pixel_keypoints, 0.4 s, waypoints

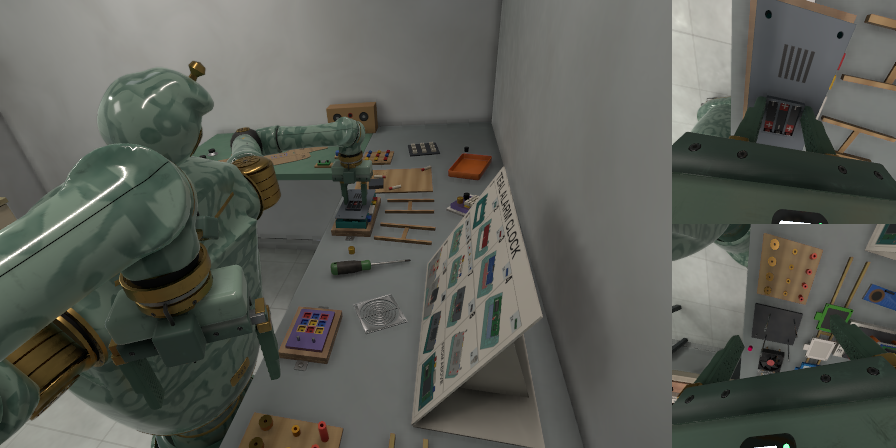R -125 160 393, 11 85 52, 97 -20 12, 110. L 58 -72 1145, 12 84 53, 96 4 -28, 45. Base. Camera 1404, -12 -85 -51

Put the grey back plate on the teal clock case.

R341599501 L514412502528466504510466501 B500500500
